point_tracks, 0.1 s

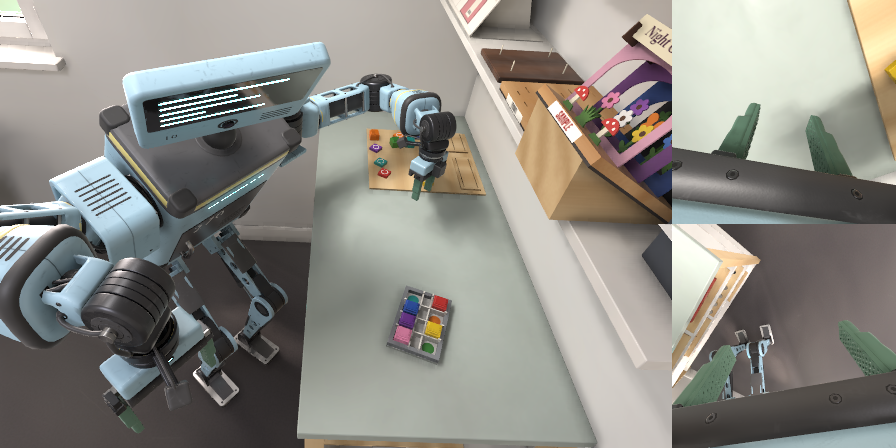R -227 231 586, -5 72 70, -62 52 -58, 110. L 245 -94 1191, -5 72 69, 69 -48 54, 50. Base. Camera 856, 5 -72 -70
0: (151.2, 343.6, 0.502)
1: (210.1, 354.9, 0.623)
2: (130.9, 424.8, 0.548)
10: (429.5, 155.0, 1.107)
11: (428.0, 184.7, 1.210)
12: (413.7, 195.5, 1.172)
base: (0.000, 0.000, 0.000)

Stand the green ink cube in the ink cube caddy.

0: (151.3, 343.6, 0.502)
1: (210.1, 355.0, 0.623)
2: (130.9, 424.8, 0.548)
10: (424.8, 143.9, 1.148)
11: (422.3, 172.8, 1.253)
12: (411.3, 184.3, 1.211)
